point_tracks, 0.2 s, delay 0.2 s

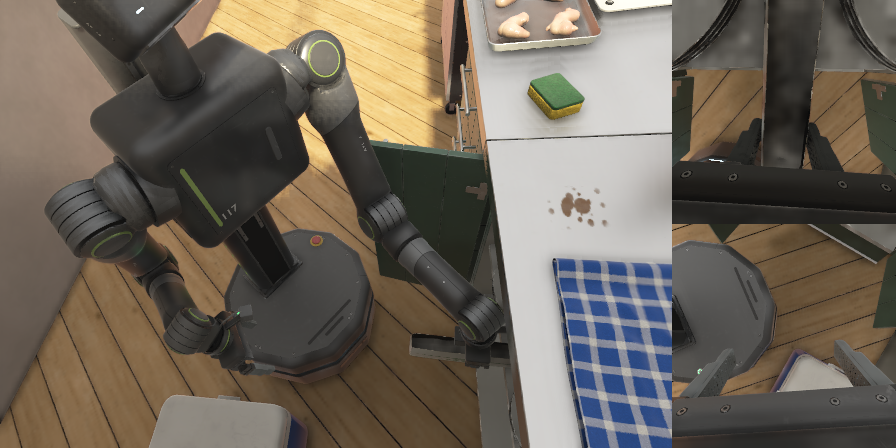R -174 277 879, 47 38 79, 45 67 -59, 110. L 317 292 889, 23 56 80, -18 83 -53, 47. Camera 959, -16 -55 -82
0: (220.8, 337.2, 0.784)
1: (249.0, 321.7, 0.917)
2: (268.3, 370.9, 0.841)
10: (476.7, 333.0, 0.793)
11: (473.8, 365.4, 0.871)
12: (473.6, 336.0, 0.907)

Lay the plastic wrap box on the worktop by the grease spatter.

0: (220.8, 337.2, 0.784)
1: (249.0, 321.7, 0.917)
2: (268.2, 370.8, 0.841)
10: (453.7, 327.8, 0.800)
11: (451.1, 357.0, 0.883)
12: (452.6, 332.1, 0.912)
